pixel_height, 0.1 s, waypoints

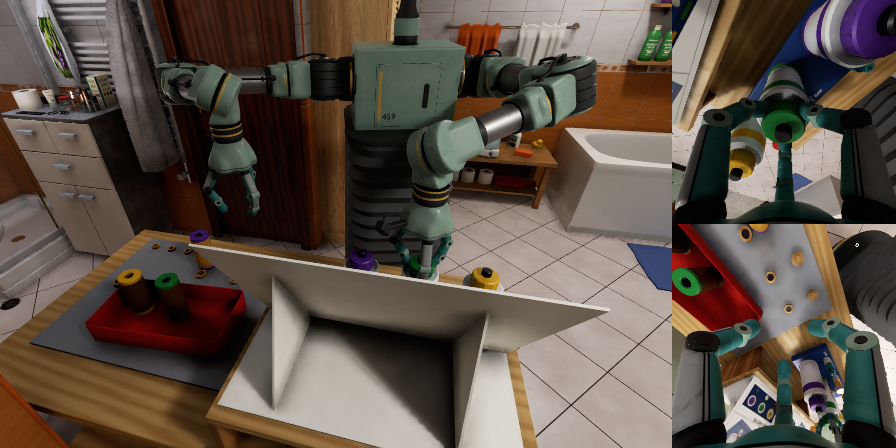R -216 378 657, 0 100 0, 96 0 27, 61, tips 0 -39 147, 34 19 146, -33 19 146. L 156 438 508, 0 100 -1, -80 1 60, 38, tips 0 25 144, 22 -12 144, -26 -13 145. Base. Camera 626, -1 55 83, 100 2 0

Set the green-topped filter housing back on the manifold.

R241202249499501501501t500499500i500500500m500500500 L418264188501554500485t500493497i488506495m512507495 B500500500
